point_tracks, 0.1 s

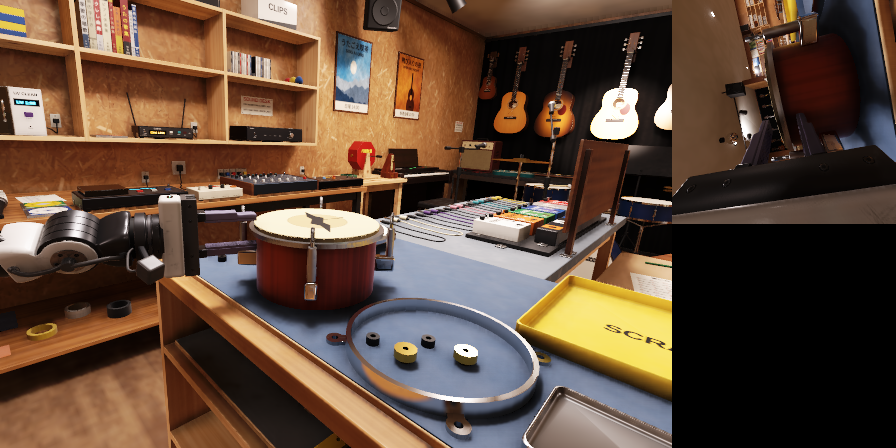R -136 11 556, 91 -6 41, -4 97 23, 35. Base. Camera 263, 5 -97 -24
0: (160.8, 235.5, 0.507)
1: (246.7, 212.6, 0.550)
2: (247.1, 247.0, 0.563)
base: (0.000, 0.000, 0.000)

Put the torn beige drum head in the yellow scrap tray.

0: (161.8, 235.7, 0.507)
1: (247.7, 223.7, 0.554)
2: (247.9, 236.3, 0.558)
